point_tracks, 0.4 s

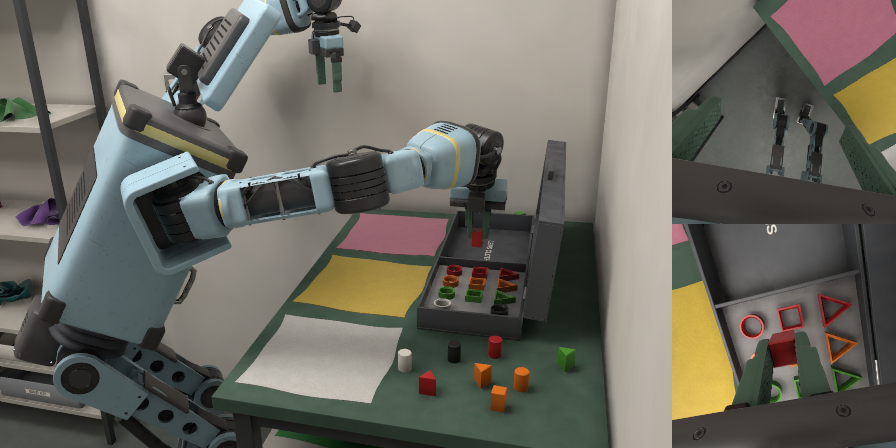R 301 16 1465, 10 82 56, 95 9 -30, 21. L -17 -358 1757, 5 92 38, 34 34 -88, 110. Base. Camera 718, -5 -93 -37
0: (477.9, 182.0, 1.398)
1: (467.2, 229.6, 1.471)
2: (486.8, 231.4, 1.459)
10: (325.7, 33.8, 1.711)
11: (337.1, 86.6, 1.700)
12: (320.2, 78.4, 1.814)
base: (0.000, 0.000, 0.000)

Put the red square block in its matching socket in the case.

0: (480.0, 193.1, 1.415)
1: (471.4, 239.8, 1.487)
2: (488.1, 241.1, 1.477)
10: (325.5, 33.9, 1.711)
11: (337.0, 86.7, 1.700)
12: (320.1, 78.4, 1.814)
